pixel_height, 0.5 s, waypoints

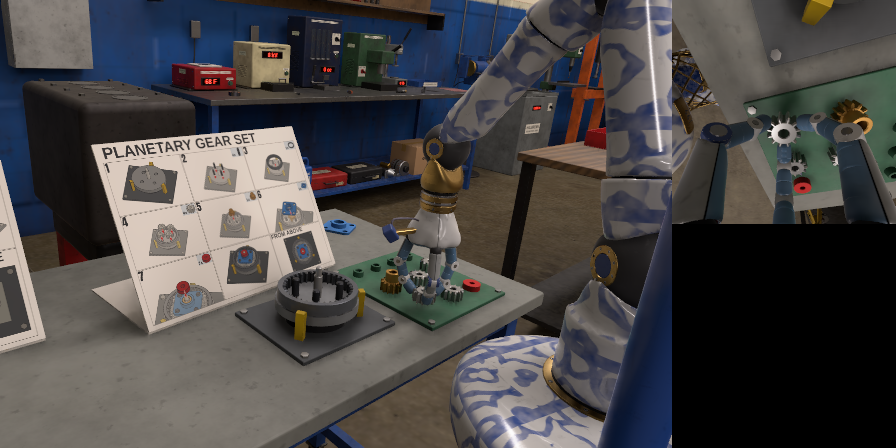R 185 405 844, -1 100 0, 2 0 100, 33, tips 0 -25 146, 21 12 146, -21 12 147. Base. Camera 444, 2 33 94, 100 -7 0

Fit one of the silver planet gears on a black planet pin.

R379251112499493500485t500511496i487493494m514491493 B500500500
